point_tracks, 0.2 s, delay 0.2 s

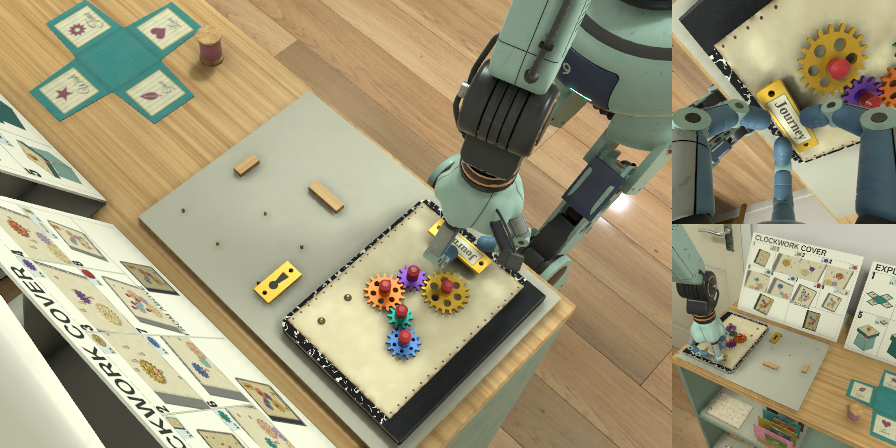R 151 22 1017, -4 52 86, -96 -25 11, 28, tips 0 -22 132, 21 12 133, -18 9 132. Camera 1713, 3 -51 -86
0: (481.2, 185.1, 0.914)
1: (482.5, 246.5, 1.014)
2: (442.7, 236.4, 1.019)
3: (0.000, -0.022, 0.132)
4: (0.021, 0.012, 0.133)
5: (-0.018, 0.009, 0.132)

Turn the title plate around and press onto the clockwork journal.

0: (479.6, 189.7, 0.922)
1: (475.0, 248.7, 1.023)
2: (447.6, 241.7, 1.026)
3: (0.000, -0.021, 0.131)
4: (0.017, 0.010, 0.130)
5: (-0.015, 0.009, 0.131)
